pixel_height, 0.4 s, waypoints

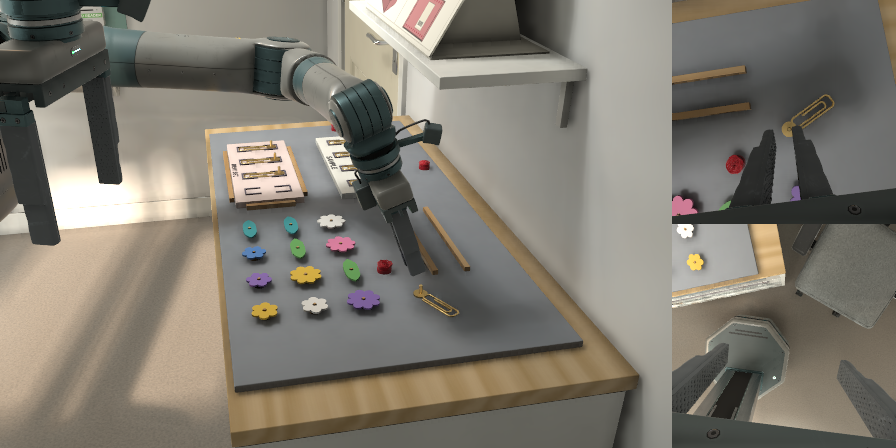R -261 305 643, 0 100 0, -15 0 -99, 128. L 115 546 925, 32 94 7, 19 1 -98, 20. Base. Camera 616, 0 46 89, 100 1 0

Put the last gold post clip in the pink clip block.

R079198311 L416271057499500499500 B500500500
